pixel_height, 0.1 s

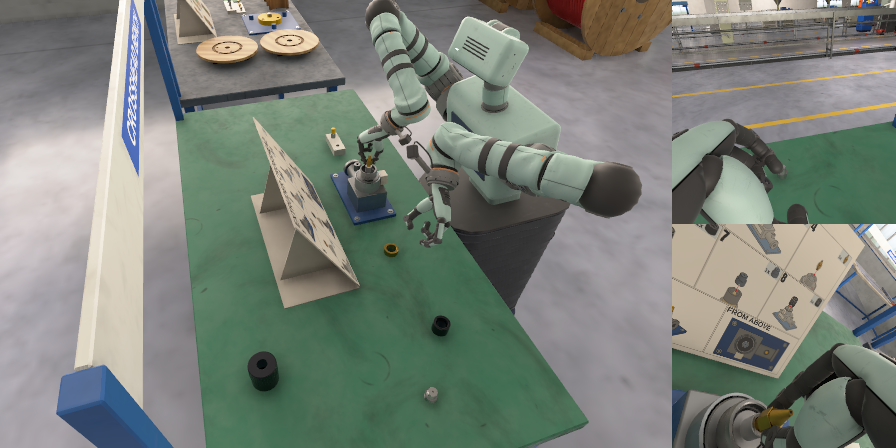R 95 693 925, 1 100 -1, -97 1 25, 4, tips 8 26 104, 14 46 106, 5 38 52. L 162 611 565, -60 74 -28, -43 0 90, 20, tips 14 -17 90, 14 -62 91, 5 -37 62. Base. Camera 849, 1 71 70, 100 -1 0

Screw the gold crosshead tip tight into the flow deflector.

R367161152501559500496t508519493i502482493m500499501 L412236239500500500501t500500500m500500500 B500500500
